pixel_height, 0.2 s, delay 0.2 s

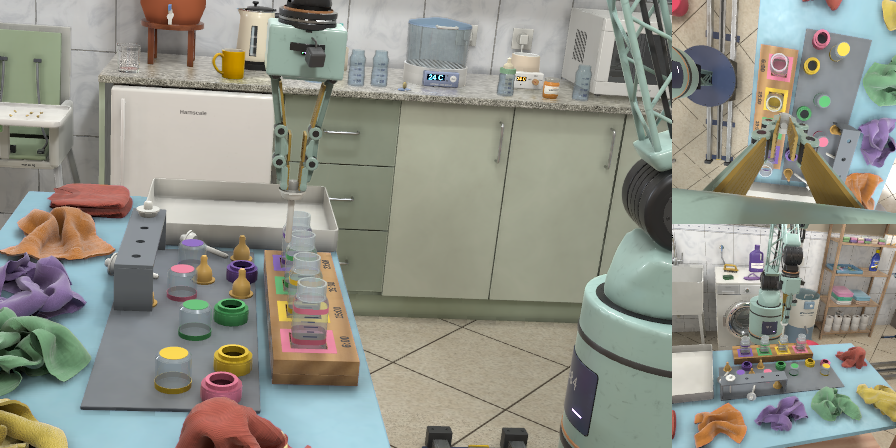R -36 408 1497, -2 100 1, -99 -2 -10, 16. Base. Camera 683, 2 31 95, 100 -8 0

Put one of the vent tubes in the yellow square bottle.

R312181268499500498495 B500500500
